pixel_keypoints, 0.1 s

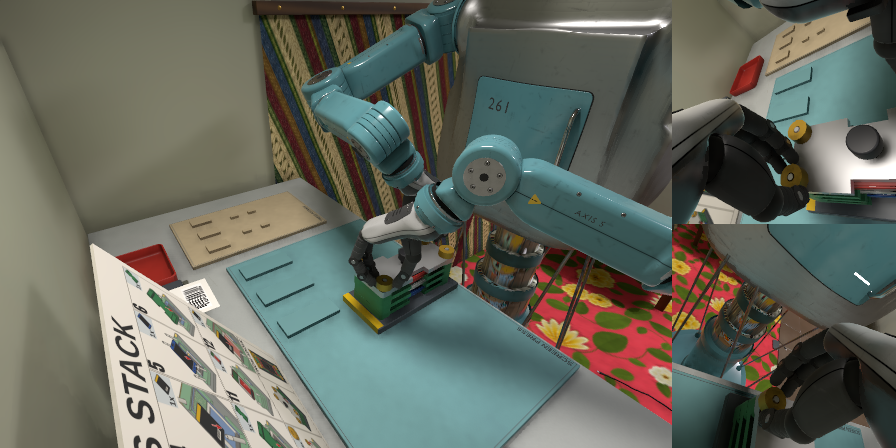R 159 17 636, 0 86 52, 97 -12 19, 24, tips 15 29 124, 24 69 125, 7 67 126. L 75 81 531, 0 86 52, 94 17 -29, 22, tips 15 -28 124, 24 -65 125, 7 -66 125. Base. Camera 443, 0 -86 -52

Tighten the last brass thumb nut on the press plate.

R595421504580512513591514494t502521493i499489497m499491496 L554474500554584497542573502t502483495i500507498m499507497 B500500500
